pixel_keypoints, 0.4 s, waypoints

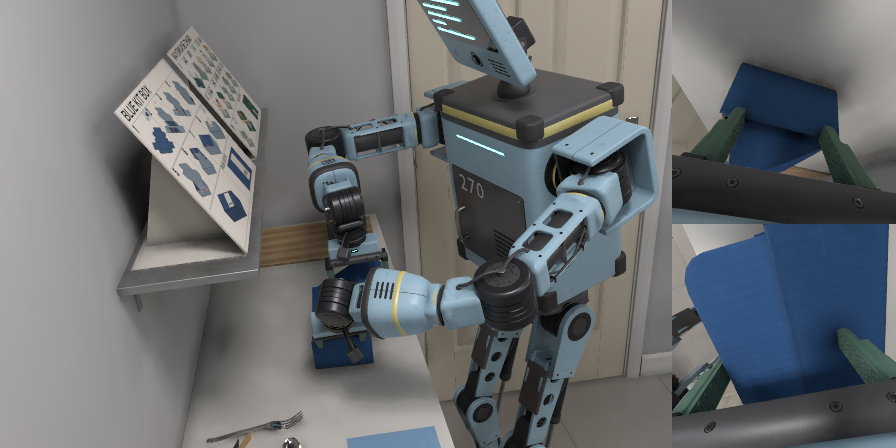R 58 144 1445, 18 89 42, -98 17 7, 110. L 11 246 1357, 5 49 87, -99 16 -3, 80. Base. Camera 1759, -11 -90 -43

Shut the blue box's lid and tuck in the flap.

R511533505541601508483604502 L504645506482681504528670505 B500500500
